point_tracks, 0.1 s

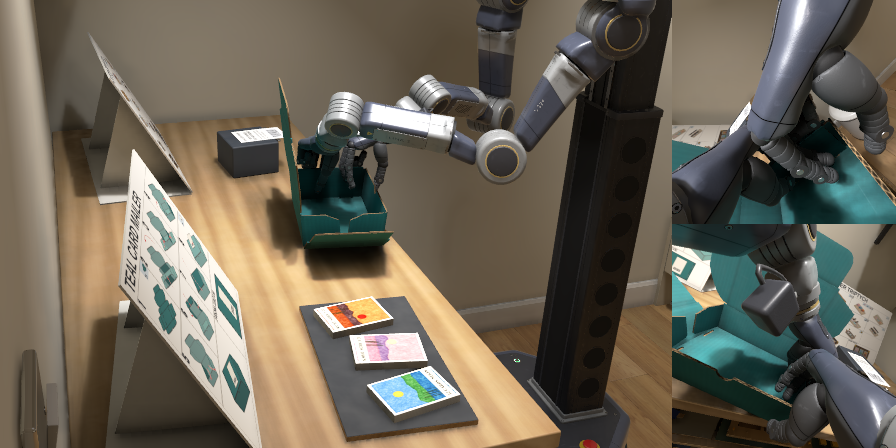R 43 -85 1724, -22 96 20, -97 -18 -19, 32, tips 12 8 123, 21 57 126, 3 53 126, -10 42 63, -21 39 58. L -39 -84 1748, -22 85 47, 20 52 -83, 4, tips 14 -34 124, 23 -53 124, 5 -54 123, -10 -44 56, -22 -42 51. Base. Camera 1544, 3 -90 -43
0: (368.6, 125.8, 1.700)
1: (367.6, 184.5, 1.729)
2: (343.5, 179.8, 1.719)
3: (0.012, 0.008, 0.123)
4: (0.021, 0.057, 0.126)
5: (0.003, 0.053, 0.126)
6: (-0.010, 0.042, 0.063)
7: (-0.021, 0.039, 0.058)
10: (329.1, 131.7, 1.691)
11: (317.7, 185.8, 1.738)
12: (315.6, 180.3, 1.758)
13: (0.014, -0.034, 0.124)
14: (0.023, -0.053, 0.124)
15: (0.005, -0.054, 0.123)
16: (-0.010, -0.044, 0.056)
17: (-0.022, -0.042, 0.051)
base: (0.000, 0.000, 0.000)

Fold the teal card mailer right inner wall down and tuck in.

0: (368.0, 129.9, 1.705)
1: (367.6, 188.5, 1.733)
2: (343.8, 184.0, 1.724)
3: (0.012, 0.008, 0.124)
5: (0.003, 0.051, 0.126)
6: (-0.010, 0.040, 0.065)
7: (-0.020, 0.039, 0.058)
10: (327.9, 143.2, 1.698)
11: (318.6, 196.6, 1.748)
12: (316.8, 192.0, 1.764)
13: (0.017, -0.051, 0.119)
14: (0.022, -0.048, 0.122)
15: (0.006, -0.049, 0.121)
16: (-0.010, -0.043, 0.056)
17: (-0.021, -0.042, 0.052)
